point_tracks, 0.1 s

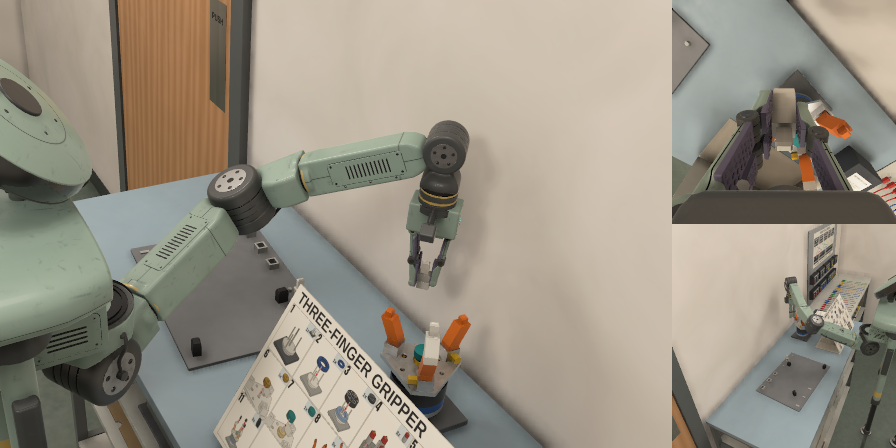R 155 86 1396, -8 85 52, 96 21 -20, 21. Base. Camera 1014, 9 -85 -52
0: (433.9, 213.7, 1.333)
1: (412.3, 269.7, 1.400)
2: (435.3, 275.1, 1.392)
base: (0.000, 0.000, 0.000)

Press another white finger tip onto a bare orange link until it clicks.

0: (446.2, 216.0, 1.312)
1: (427.6, 272.3, 1.382)
2: (443.4, 278.8, 1.369)
